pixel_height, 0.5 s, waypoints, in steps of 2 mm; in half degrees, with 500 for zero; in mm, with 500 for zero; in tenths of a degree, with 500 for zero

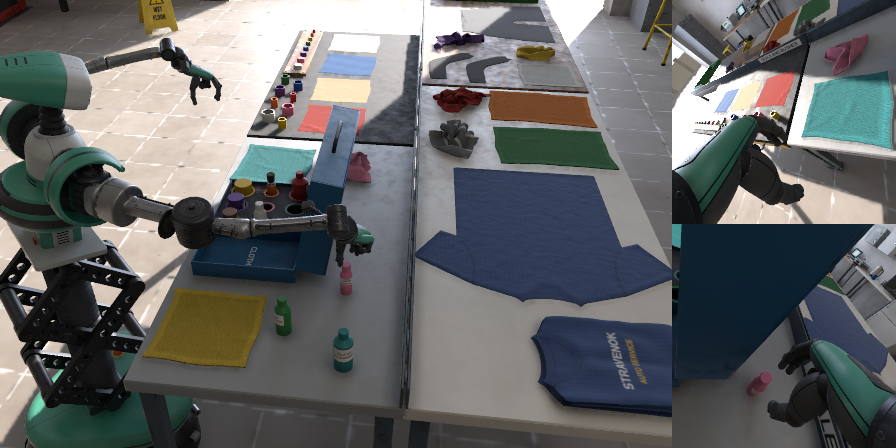R 31 1053 1326, -12 99 9, 60 0 80, 48, tips 15 16 124, 24 78 125, 6 78 125, -10 41 66, -22 39 59. L -459 962 2101, 0 100 0, -86 0 -52, 66, tips 15 -6 125, 23 -88 126, 6 -87 126, -10 -40 66, -22 -39 59. Base. Camera 2002, 0 58 81, 100 0 0

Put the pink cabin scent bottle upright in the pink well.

R345263452500500499501t500500500i500500500r500500500l500500499 L205098520500500500501t500500500i500500500m500500500r500500500l500500500 B500500500
